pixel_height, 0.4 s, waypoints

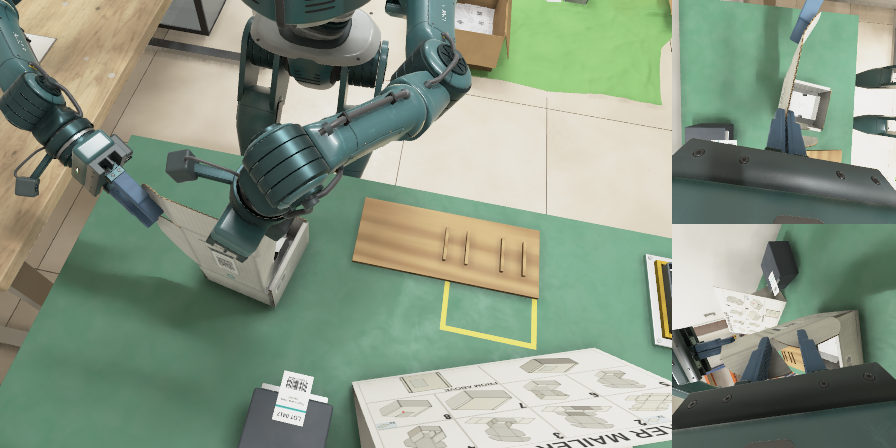R -247 615 346, 69 50 -53, -45 86 23, 36. L -114 552 290, -39 91 17, 38 0 92, 1. Base. Camera 829, 3 88 48, 100 -3 0

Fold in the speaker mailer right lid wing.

R187199215486496512492 L231229278500499500499 B499500500
